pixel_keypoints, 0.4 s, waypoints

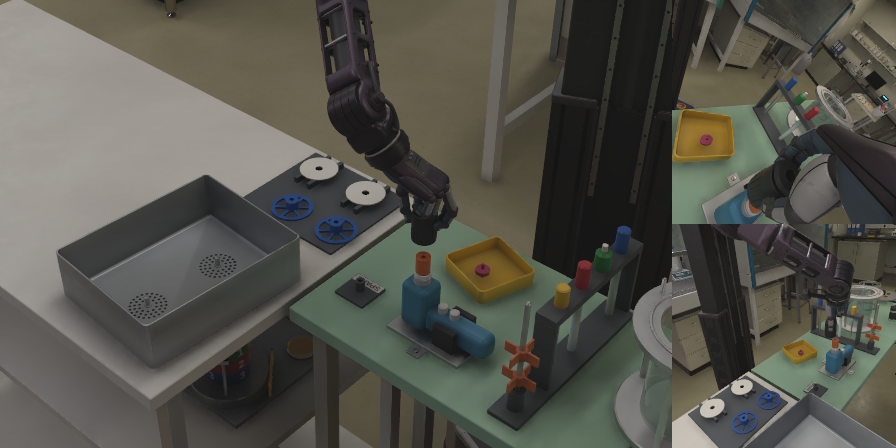R 127 -8 1601, 1 79 61, 96 16 -22, 29, tips 12 18 104, 20 60 105, 6 60 105, -9 35 47, -18 35 43. Base. Camera 1164, -1 -79 -61

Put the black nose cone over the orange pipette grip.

R590404493575505492599509496t502521494i499488497m500489497r500500500l500500500 B500500500
